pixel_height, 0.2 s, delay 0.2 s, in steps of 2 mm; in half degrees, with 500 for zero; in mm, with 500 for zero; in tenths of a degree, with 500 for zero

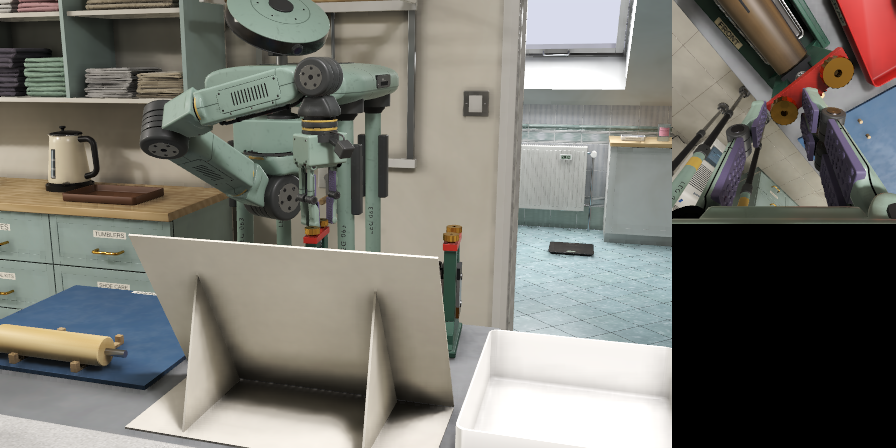R -30 282 1330, 0 100 0, -80 0 -60, 34. Base. Camera 1358, 0 22 98, 100 1 0

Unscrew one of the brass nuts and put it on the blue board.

R320214538500605500500 B500500500
